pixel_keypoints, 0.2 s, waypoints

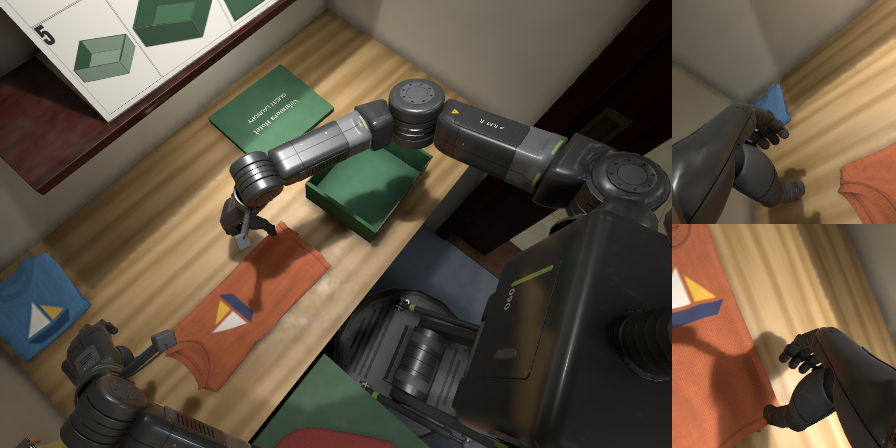R -173 19 805, 30 40 87, -95 2 32, 57, tips 14 11 125, 21 83 125, 4 83 125, -13 83 122, -27 85 109. L -380 219 658, -12 30 95, 76 64 -11, 57, tips 15 -11 125, 21 -83 126, 4 -83 125, -13 -84 122, -27 -85 110. Base. Camera 857, 6 -35 -93

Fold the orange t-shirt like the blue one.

R391494483435521496403527486t500500500i500500500m500500500r500500500l500500500 L254682500304704500272658501t500500500i500500500m500500500r500500500
